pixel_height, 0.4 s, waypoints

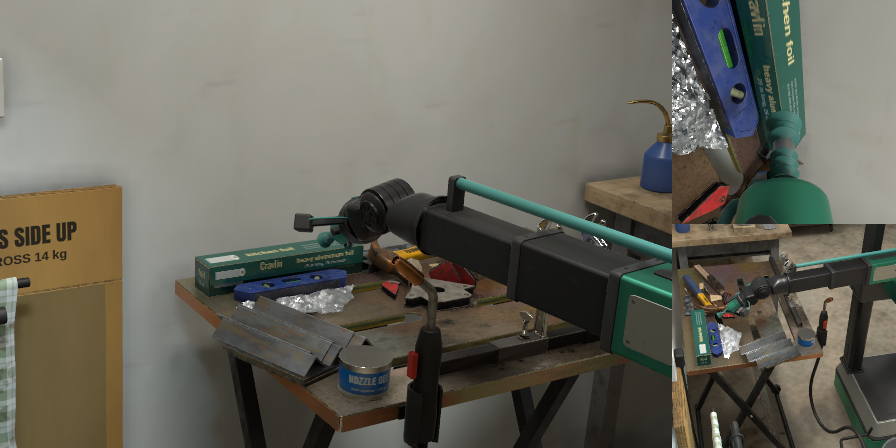R 14 560 1642, -45 53 72, -38 -84 38, 40. Camera 648, 2 31 95, 100 -6 0

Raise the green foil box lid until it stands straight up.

R315262042534501520500
